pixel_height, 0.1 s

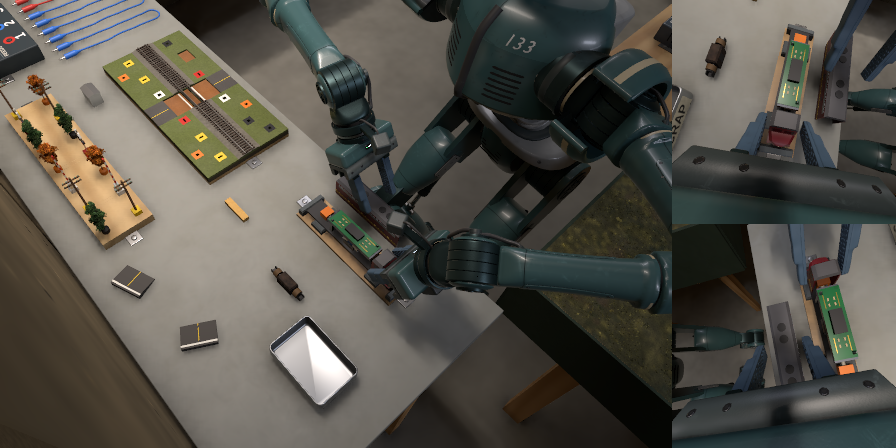R 97 726 520, 33 87 -36, -74 0 -67, 50. L 111 739 394, -39 82 42, 73 0 68, 47. Camera 789, 3 84 54, 100 -4 0

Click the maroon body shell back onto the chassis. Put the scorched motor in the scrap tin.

R376195063500500500500 L388254084500500500500
